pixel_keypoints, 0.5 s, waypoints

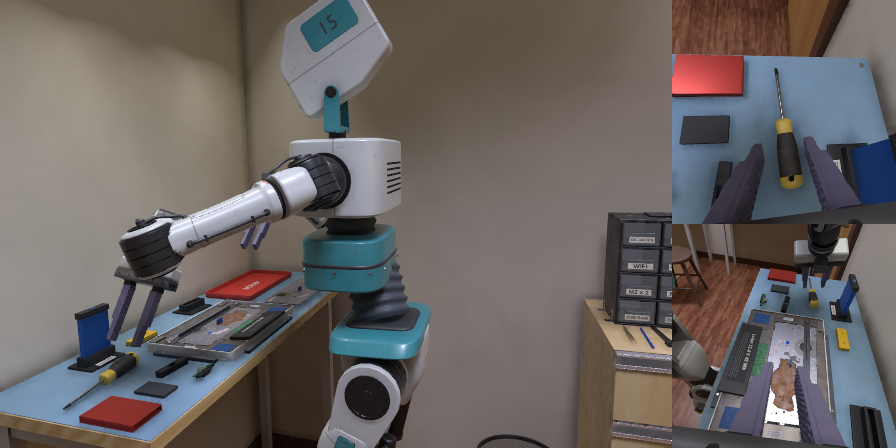R -246 57 1379, -22 73 -64, -95 -2 31, 26. L -446 241 1017, -24 92 -30, -96 -18 21, 48. Base. Camera 449, -2 -99 -14

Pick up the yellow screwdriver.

R427483500420528501408528499 L309594503275670504303680505 B500500500
